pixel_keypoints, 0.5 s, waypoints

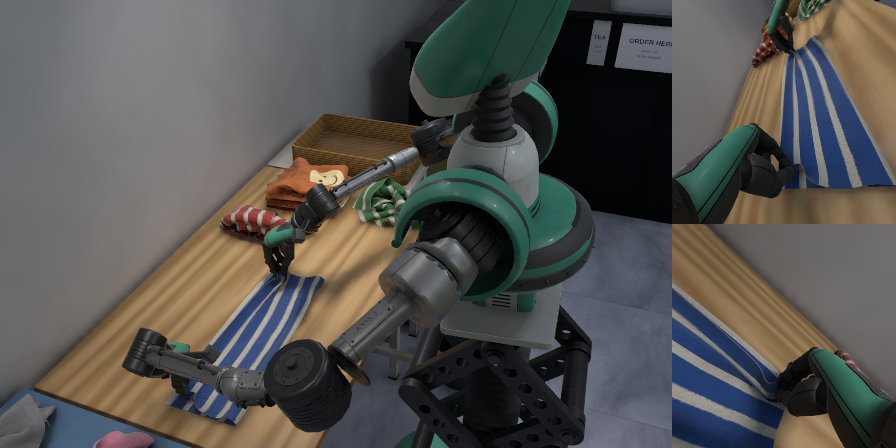R -127 108 1571, 3 83 55, -95 -15 27, 0, tips 16 44 124, 22 55 126, 5 51 125, -12 47 122, -27 49 109. L -289 313 1276, 2 84 54, 2 54 -84, 0, tips 16 -41 123, 17 -56 124, 7 -45 63, -10 -43 56, -22 -42 51. Base. Camera 978, -3 -84 -55

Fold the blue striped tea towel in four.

R446506499453570500445568499t504532482i497479490m500491496r500500500l500500500 L337678503345753503346741503t504471485i506530483m500500501r500500500l501501501 B500499500
